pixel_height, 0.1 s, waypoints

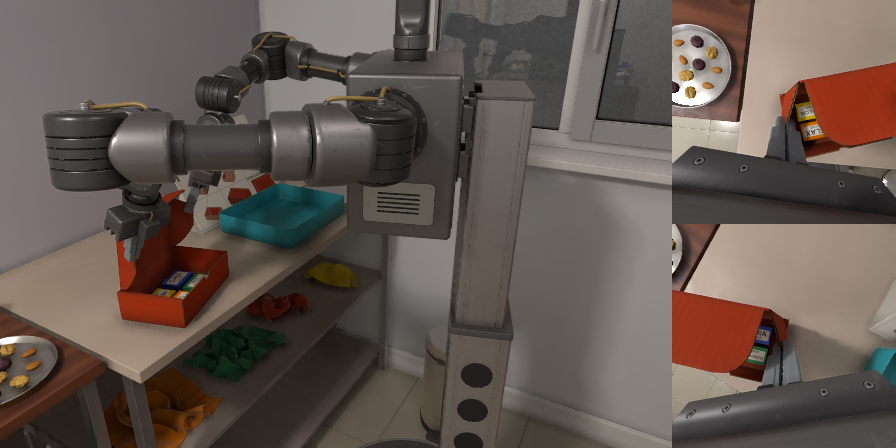R -363 472 1185, -40 91 -4, -19 -4 98, 1. L -415 474 940, -35 91 21, 59 4 80, 2. Base. Camera 649, 0 40 92, 100 1 0

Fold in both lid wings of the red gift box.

R190213168496542511499 L144252168508456507498 B500500500
